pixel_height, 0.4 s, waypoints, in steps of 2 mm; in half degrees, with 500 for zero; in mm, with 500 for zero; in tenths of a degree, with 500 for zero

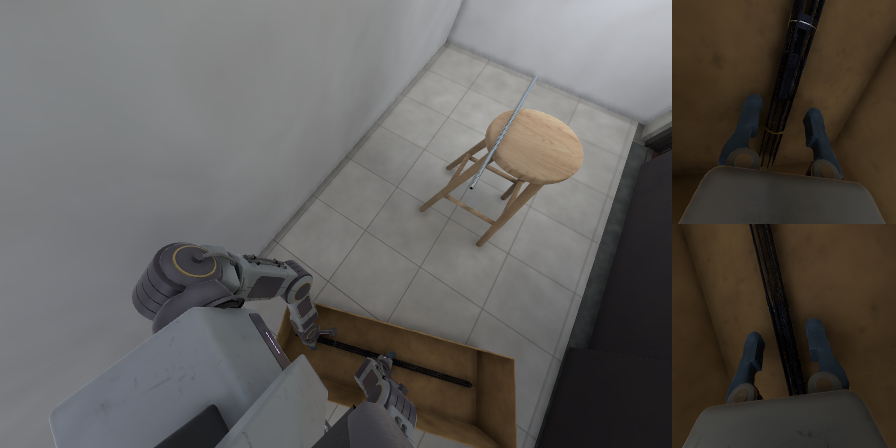R 209 992 -184, 53 84 8, -24 24 -94, 47. L -81 992 -102, 13 95 -29, -25 -25 -93, 48. Base. Camera 1027, 0 93 36, 100 0 0

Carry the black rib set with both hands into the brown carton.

R392364041501500500501 L314339041500498500500 B500500500
